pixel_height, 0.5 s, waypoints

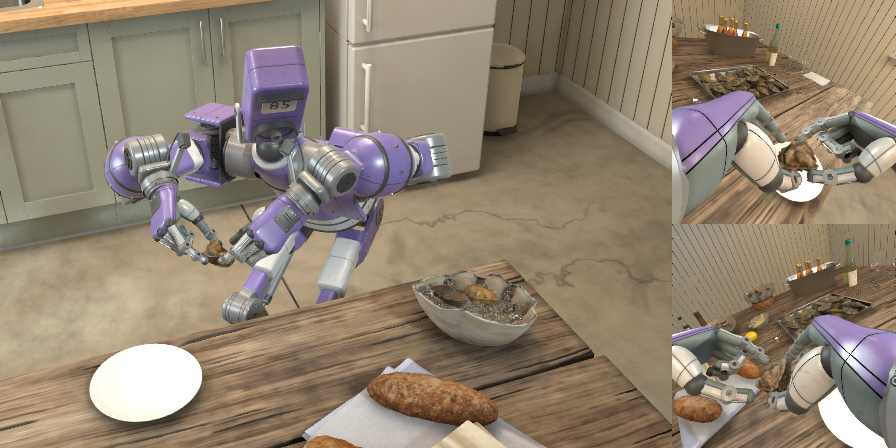R -220 848 1227, 74 61 -27, -30 -6 -95, 24, tips 15 22 124, 15 77 125, 6 45 62, -10 43 56. L -181 840 1216, -74 65 17, 22 0 97, 27, tips 15 -17 124, 15 -76 126, 7 -44 73, -10 -41 65. Camera 1099, 0 54 84, 100 0 0

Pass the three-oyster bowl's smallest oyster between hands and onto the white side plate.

R178288187502533496485t501514497i501485498m500500500r500500500 L268222299500500500500t500500500i500500500m500500501r499501501
